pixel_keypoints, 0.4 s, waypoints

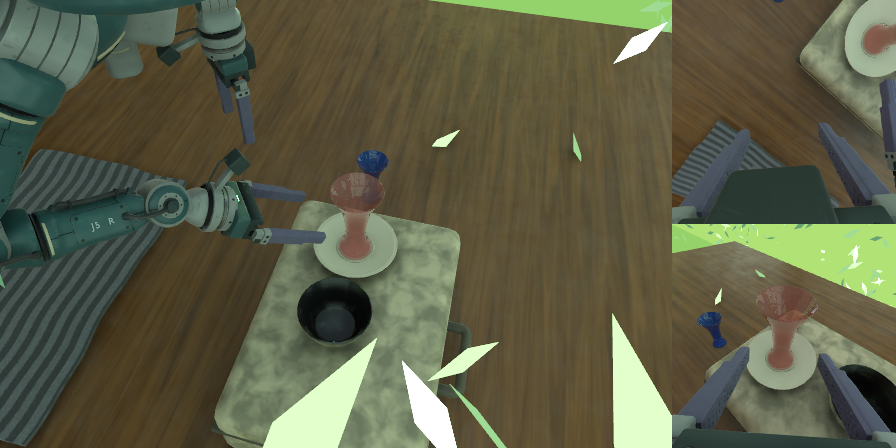R -46 -12 828, 80 7 60, 37 72 -58, 80. L -165 -173 881, 0 63 78, 49 68 -55, 80. Camera 911, 0 -63 -78

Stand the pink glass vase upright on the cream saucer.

done
